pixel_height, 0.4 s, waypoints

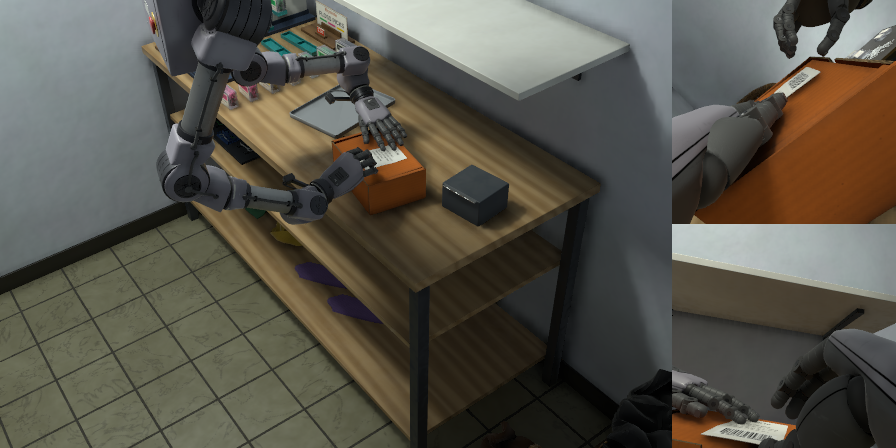R -15 1089 1572, 43 48 76, 63 -76 13, 26, tips 16 27 124, 22 68 125, 5 68 125, -13 68 122, -33 69 110. L 32 1165 1747, 15 93 -32, -37 36 86, 31, tips 56 -104 74, 30 -144 96, 5 -155 100, -20 -146 97, -44 -122 86. Base. Camera 1205, -4 63 78, 100 6 0

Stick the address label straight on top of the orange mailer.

R362177092500500500508t497494500i500503500m500503500r500503500l500503500 L374149037502500501497t500500500i500502501m500505506r501504505l500500500 B500500500
